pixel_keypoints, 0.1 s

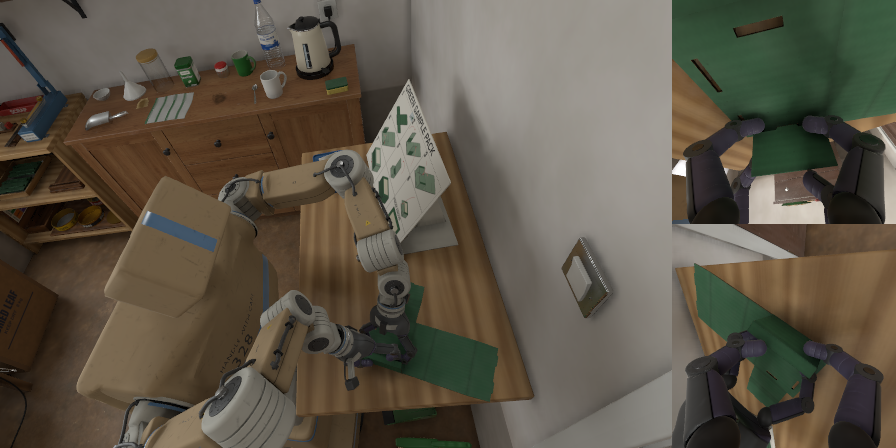R 104 310 862, 62 48 63, -79 38 49, 39, tips 0 -27 129, 0 29 132. L 119 311 906, 0 86 52, 84 27 -46, 40, tips 0 28 129, 0 -28 130. Base. Camera 922, -16 -59 -79

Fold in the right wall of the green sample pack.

R515679506553697511537703503t500503503i500494498 L551639505561704500536686507t500496496i500487508 B500500500
